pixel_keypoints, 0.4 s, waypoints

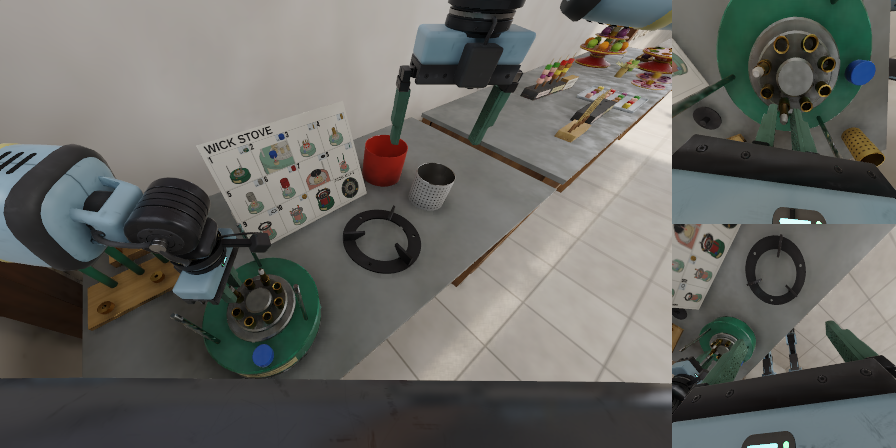R 149 -133 333, 0 64 77, 100 0 0, 110. L -198 125 426, -2 64 77, -2 77 -64, 20. Base. Camera 544, 0 -64 -77

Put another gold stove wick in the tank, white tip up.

R636207500555365501642365500 L366544483391610489398580489 B500500500
